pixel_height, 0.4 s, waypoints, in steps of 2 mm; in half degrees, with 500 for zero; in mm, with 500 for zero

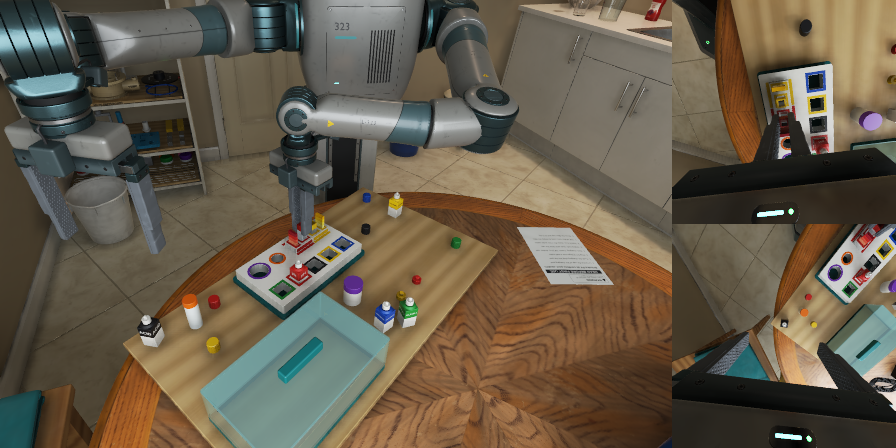R -306 368 436, 0 100 0, 98 0 -19, 128. L -57 536 680, 0 100 0, 76 0 -65, 16. Camera 1382, 2 61 79, 100 -3 0

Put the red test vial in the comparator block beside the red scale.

R110234507 L301230416500500500492
